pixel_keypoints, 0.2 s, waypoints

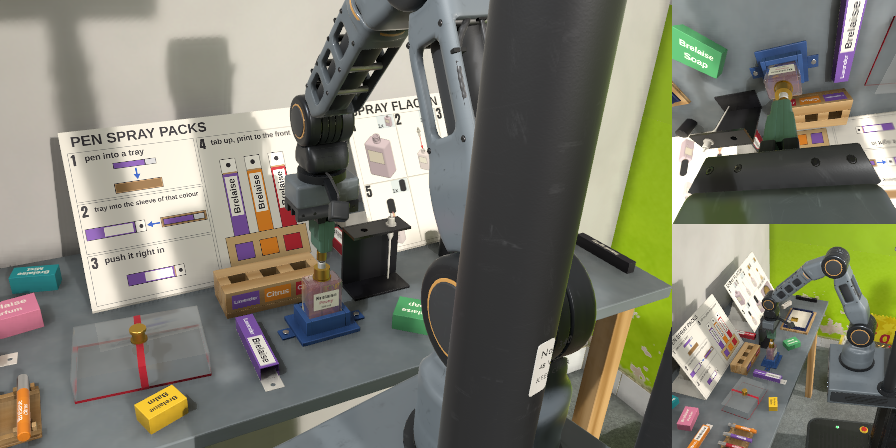R -22 24 919, -1 89 45, -91 18 -38, 0. Base. Camera 586, 1 -90 -44

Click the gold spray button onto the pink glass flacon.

R485415502 B500500500
